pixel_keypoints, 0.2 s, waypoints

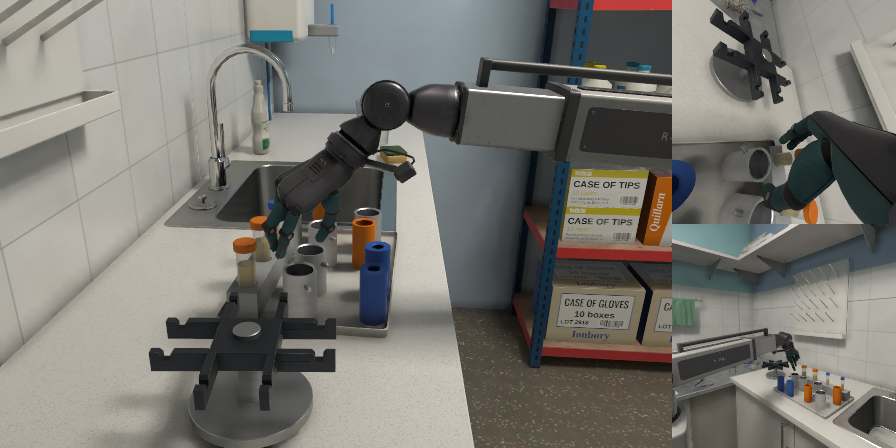R -53 25 855, -20 77 60, -80 23 -56, 60, tips 15 10 122, 23 85 123, 6 85 123, -9 31 78, -19 32 70. Base. Camera 465, 0 -93 -37

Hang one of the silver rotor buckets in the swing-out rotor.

R477436507486525507439546505t500500500i500500500m500500500r499500500l500500501 B500500500
